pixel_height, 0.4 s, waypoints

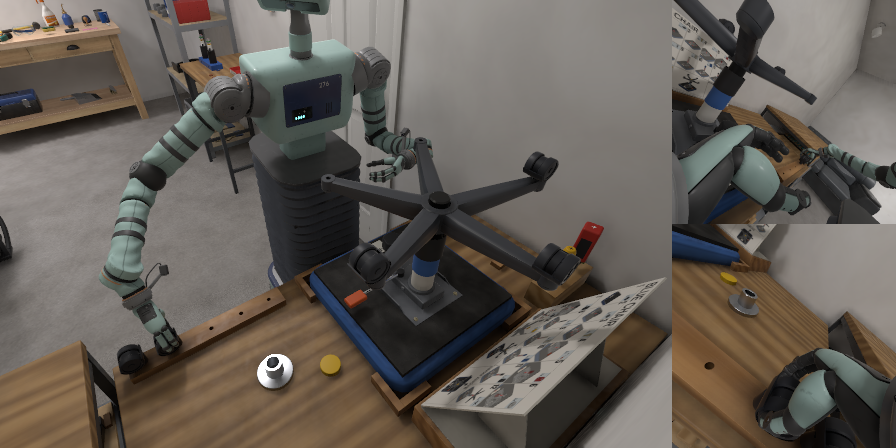R -440 770 506, 12 99 7, 53 0 -85, 43, tips 12 11 104, 18 66 105, 4 67 105. L 91 572 950, -99 9 -7, -7 0 100, 50, tips 12 -8 105, 18 -71 105, 3 -70 105. Base. Camera 839, -2 64 77, 100 3 0

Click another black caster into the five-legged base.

R168326111500501500485t501521496i499487498m500493498 L371169268500500500501t500500500i500500500m500500499 B500500500
